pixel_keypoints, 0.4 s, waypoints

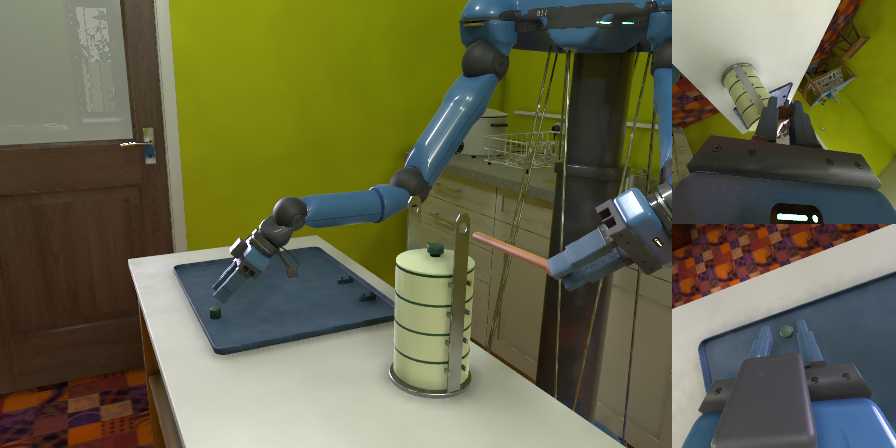R -246 144 1244, -67 74 3, -24 -26 93, 37. L 287 60 723, -71 52 48, -71 -52 -48, 20. Base. Camera 533, 0 -96 -27

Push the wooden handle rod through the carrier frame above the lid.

R422536501387605500384592500 L812484493715555499723566486 B500499500
